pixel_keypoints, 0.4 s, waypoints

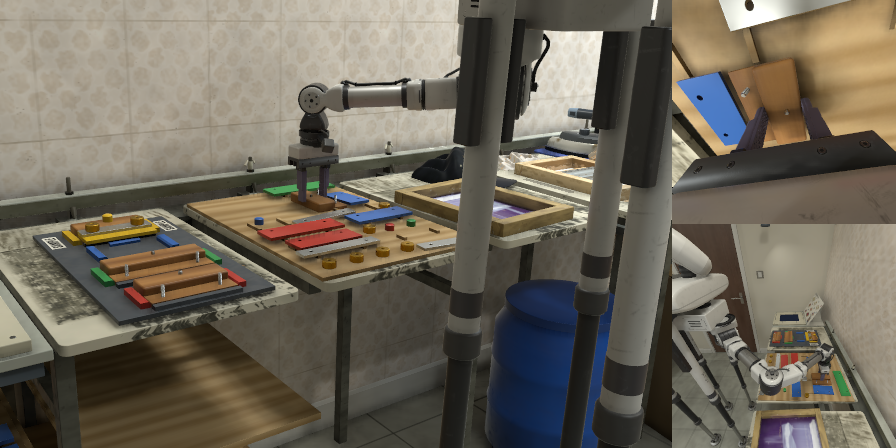R -54 -68 1741, -3 96 29, -81 15 -57, 47. Base. Camera 478, 3 -96 -29

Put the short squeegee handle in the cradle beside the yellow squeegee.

R468348480479424477456428483 B500500500
